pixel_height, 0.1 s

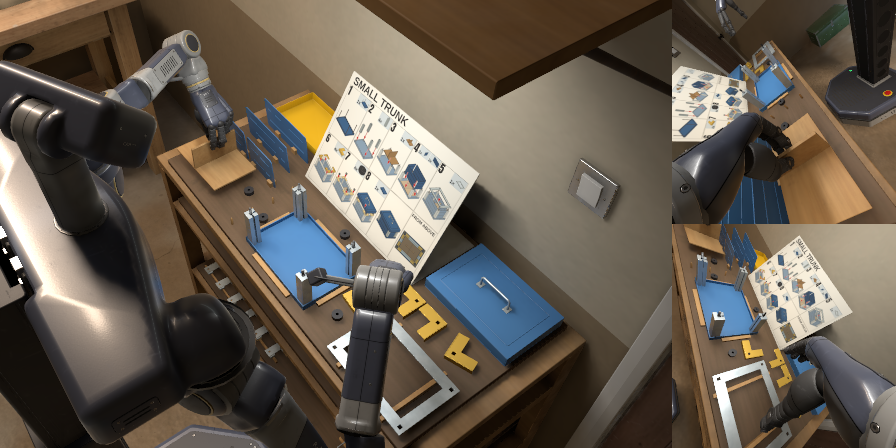R 73 1005 671, 0 100 0, 24 0 97, 96, tips 15 -12 123, 21 106 124, 4 106 125, -13 107 122, -28 104 102. L -305 1111 1221, 0 100 0, -61 0 79, 2, tips 15 -38 124, 24 -55 125, 7 -55 126, -10 -43 55, -22 -42 51. Base. Camera 1222, 0 76 65, 100 0 0

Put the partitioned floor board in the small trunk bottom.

R376303217500500500500t500500500r500500500 L213138127500500500498t501490497i499506498m500505497r500500500l500500500 B500500500
